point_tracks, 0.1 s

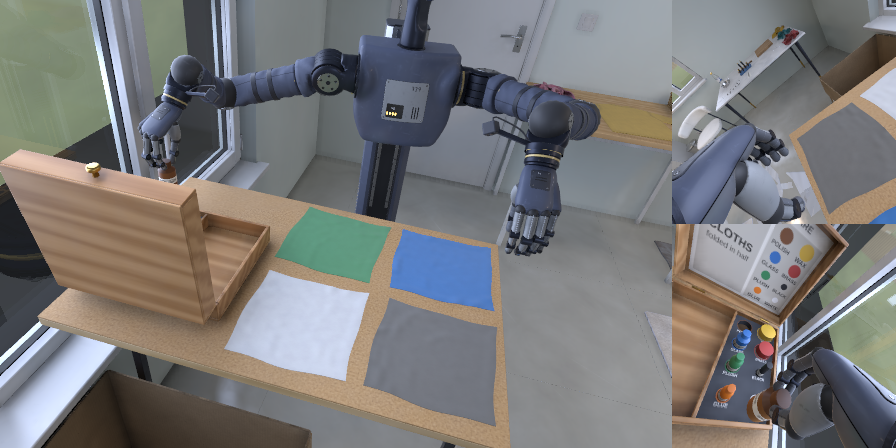R -416 -152 1111, -9 81 58, -55 45 -70, 17, tips 16 30 124, 24 61 125, 6 64 125, -10 43 56, -22 42 51. L 333 24 859, -9 81 58, 25 -54 80, 56, tips 15 -12 124, 21 -82 126, 4 -82 125, -12 -83 122, -28 -85 109. Base. Camera 1569, 9 -81 -58
0: (158.4, 114.3, 1.041)
1: (171.2, 158.1, 1.124)
2: (158.7, 163.4, 1.098)
3: (0.016, 0.030, 0.124)
4: (0.024, 0.061, 0.125)
5: (0.006, 0.064, 0.125)
6: (-0.010, 0.043, 0.056)
7: (-0.022, 0.042, 0.051)
10: (532.9, 180.7, 0.790)
11: (509.9, 224.6, 0.889)
12: (512.4, 247.3, 0.829)
13: (0.015, -0.012, 0.124)
14: (0.021, -0.082, 0.126)
15: (0.004, -0.082, 0.125)
16: (-0.012, -0.083, 0.122)
17: (-0.028, -0.085, 0.109)
base: (0.000, 0.000, 0.000)

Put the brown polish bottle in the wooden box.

0: (152.7, 120.8, 1.011)
1: (163.6, 166.6, 1.088)
2: (155.6, 170.0, 1.072)
3: (0.018, 0.049, 0.117)
4: (0.022, 0.051, 0.122)
5: (0.006, 0.055, 0.121)
6: (-0.011, 0.042, 0.056)
7: (-0.021, 0.041, 0.052)
10: (533.2, 180.7, 0.790)
11: (510.1, 224.5, 0.890)
12: (512.6, 247.3, 0.829)
13: (0.015, -0.011, 0.124)
14: (0.021, -0.082, 0.125)
15: (0.004, -0.083, 0.125)
17: (-0.027, -0.085, 0.109)
